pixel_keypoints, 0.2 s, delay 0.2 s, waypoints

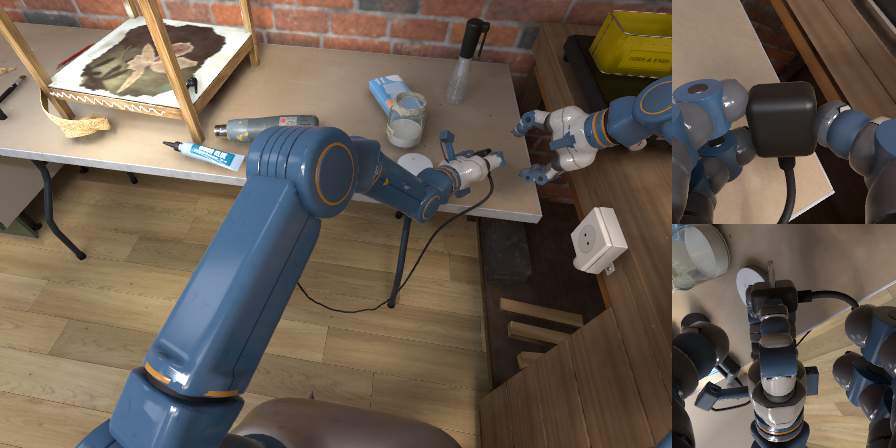R 371 -141 697, -44 8 90, 33 94 8, 58, tips 0 -41 116, 15 40 117, -16 40 118. L 306 -134 771, 75 -40 53, 57 -3 -82, 29, tips 0 25 114, 16 -27 117, -15 -26 117. Camera 626, 0 -61 -79

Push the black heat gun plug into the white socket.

R806315378716319397730389399t500500500i500501500m500500500 L605441488651411486636412472t500478486i500523487m500523487
